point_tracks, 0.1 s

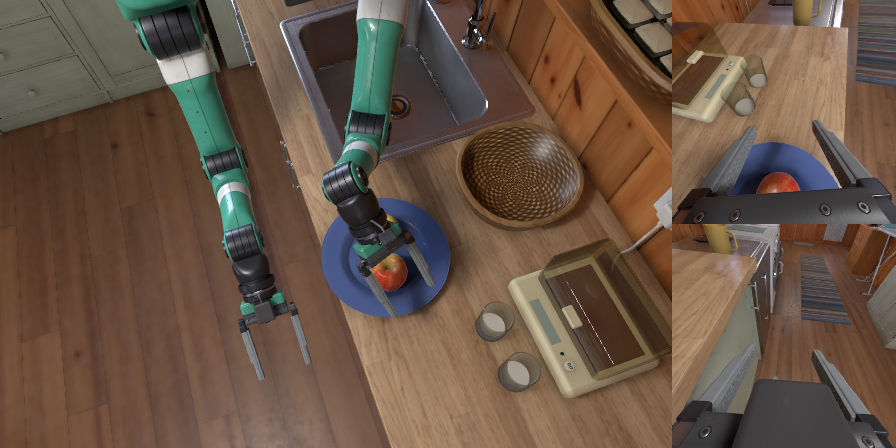R -99 267 981, 29 95 10, -95 30 -9, 80. L 135 129 944, 49 80 34, -79 57 -21, 80. Base. Camera 1940, -6 -45 -89
0: (263.3, 304.8, 0.968)
1: (308.1, 355.5, 0.985)
2: (257.4, 372.8, 0.977)
10: (378.6, 241.7, 0.903)
11: (388.1, 310.6, 0.933)
12: (430.0, 277.4, 0.954)
base: (0.000, 0.000, 0.000)

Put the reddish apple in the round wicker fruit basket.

0: (263.3, 304.8, 0.968)
1: (308.1, 355.4, 0.985)
2: (257.4, 372.8, 0.977)
10: (379.1, 242.1, 0.898)
11: (385.4, 309.8, 0.936)
12: (426.7, 276.8, 0.960)
